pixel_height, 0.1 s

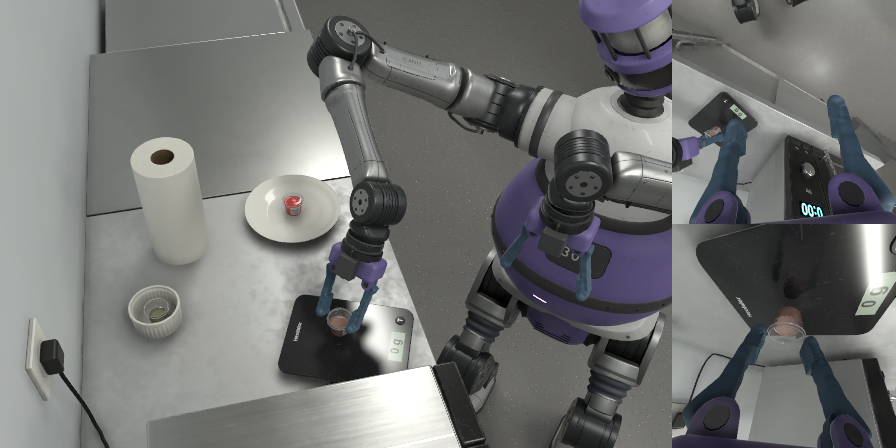R 10 964 709, -29 87 -40, 81 0 -58, 44. L 310 791 658, 0 100 0, 85 0 -53, 100. Camera 1050, 0 72 69, 100 0 0

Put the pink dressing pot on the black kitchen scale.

R337322069499500500498 L545272259
